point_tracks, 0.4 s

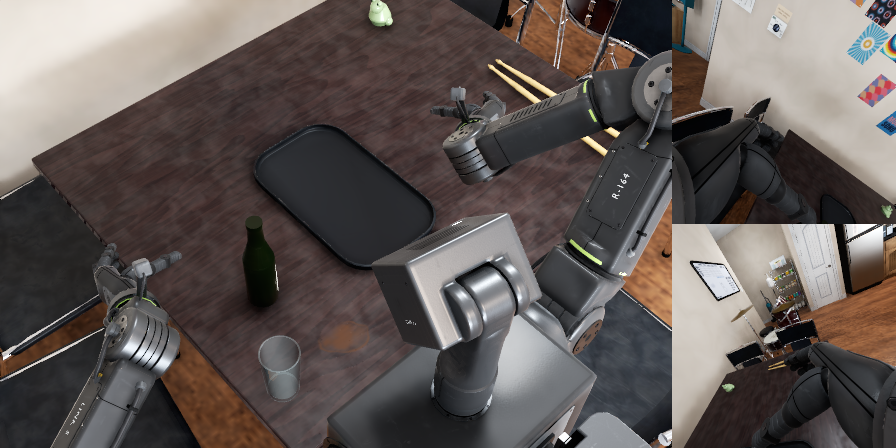R 206 -195 1380, -42 -34 84, 90 -26 35, 81, tips 13 -10 103, 18 89 104, 3 90 105, -11 90 102, -24 88 86. L -267 42 1166, 31 -47 83, 95 6 -32, 81, tips 13 10 103, 18 -89 104, 3 -89 105, -11 -90 102, -24 -88 86. Camera 1365, -1 -63 -78
0: (505.3, 120.4, 1.279)
1: (435.1, 109.7, 1.362)
2: (487.4, 96.8, 1.398)
3: (0.013, -0.010, 0.103)
4: (0.018, 0.089, 0.104)
5: (0.003, 0.090, 0.105)
6: (-0.011, 0.090, 0.102)
7: (-0.024, 0.088, 0.086)
10: (93.6, 300.7, 1.067)
11: (173.5, 256.1, 1.150)
12: (109.9, 250.8, 1.182)
13: (0.013, 0.010, 0.103)
14: (0.018, -0.089, 0.104)
15: (0.003, -0.089, 0.105)
16: (-0.011, -0.090, 0.102)
17: (-0.024, -0.088, 0.086)

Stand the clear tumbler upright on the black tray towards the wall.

0: (505.5, 132.8, 1.342)
1: (436.0, 152.5, 1.421)
2: (478.5, 133.7, 1.470)
10: (94.3, 300.5, 1.067)
11: (174.1, 255.9, 1.150)
12: (110.4, 250.5, 1.182)
